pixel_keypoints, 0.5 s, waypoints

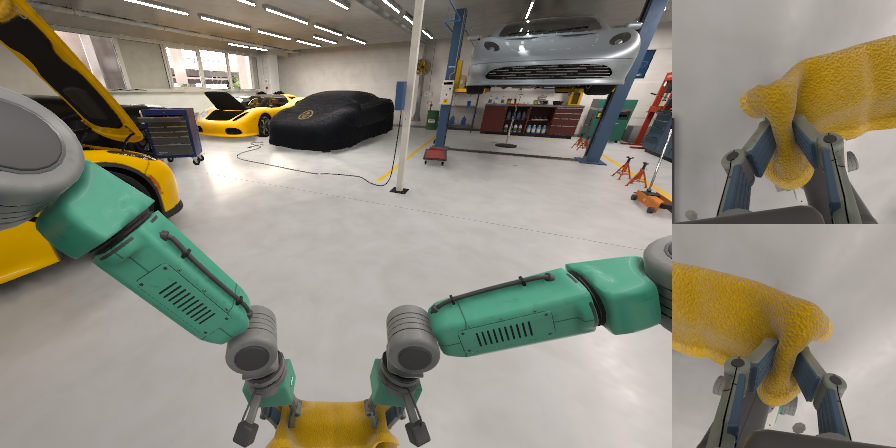R 84 366 508, -14 89 44, 99 13 6, 12. L -95 366 508, 14 89 44, 99 -12 -7, 12. Base. Head 0 26. Camera 1275, 0 -90 -44

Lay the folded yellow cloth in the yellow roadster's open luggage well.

R559729497537789498551790498 L433730497455789498441790497 B518500501
